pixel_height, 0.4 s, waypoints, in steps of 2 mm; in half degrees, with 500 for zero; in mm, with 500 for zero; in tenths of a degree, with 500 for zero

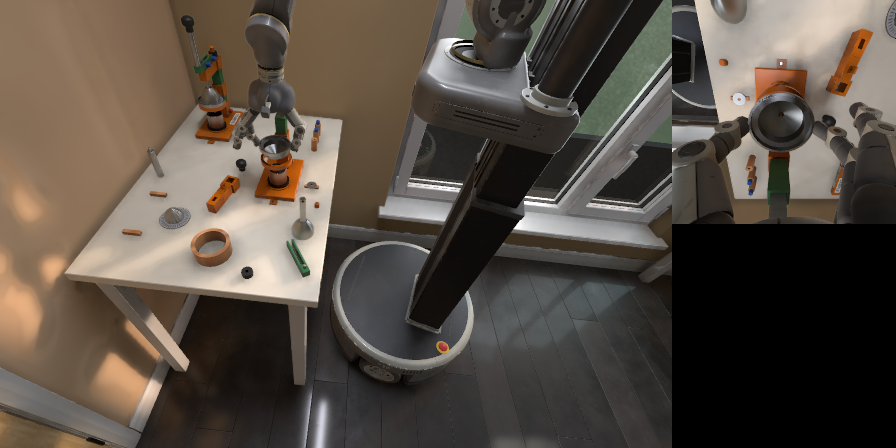R -134 506 758, -3 100 1, -100 -3 8, 82, tips 0 -57 176, 30 95 177, 0 48 178, -30 95 176. Base. Camera 1426, 6 74 67, 100 -8 0

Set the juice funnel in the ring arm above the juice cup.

R274146452500500500485t500514499i500500500m500477496r500501500 B500500500
